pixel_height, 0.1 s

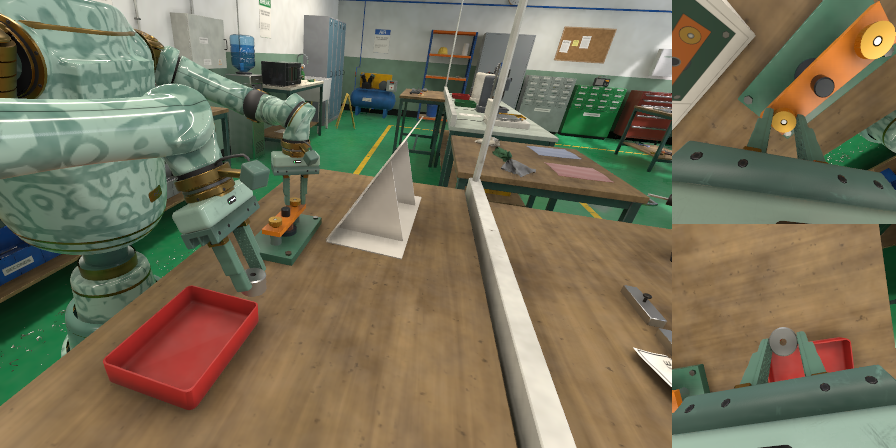R -104 282 386, 37 92 -10, -24 -1 -97, 34. L -84 342 793, 0 100 0, -96 0 -29, 29. Base. Camera 425, 3 46 89, 100 -6 0

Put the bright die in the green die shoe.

R248272143500500500466 L294199082500452500490 B500500500
